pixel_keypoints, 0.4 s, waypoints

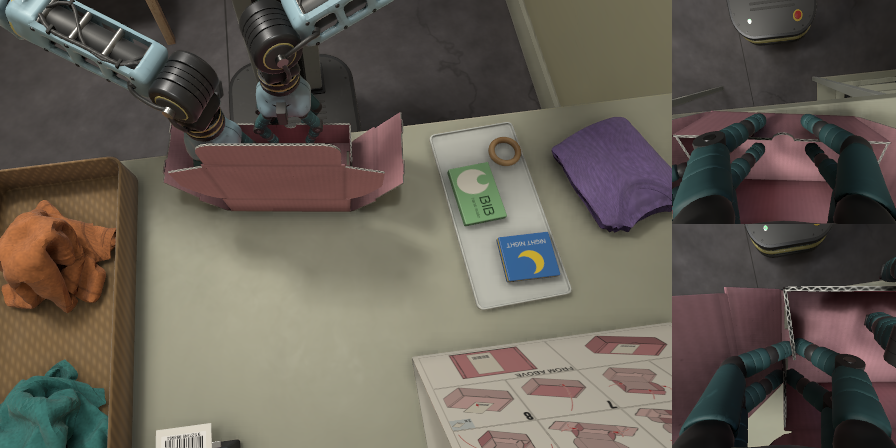R -186 -100 762, 3 33 94, 100 0 -3, 0, tips 18 2 124, 19 15 130, -19 7 127, -19 -6 127. L -79 -167 767, 2 33 94, 100 -2 -1, 35, tips 19 25 131, 19 -26 131, -19 -29 132, -19 32 133. Base. Camera 1507, -2 -33 -94

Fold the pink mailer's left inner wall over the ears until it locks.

R374362508388415507399415507t500514489i500483494m500489495r500511495 L482270385502347401471347402t500500500i500501499m500503499r500493498
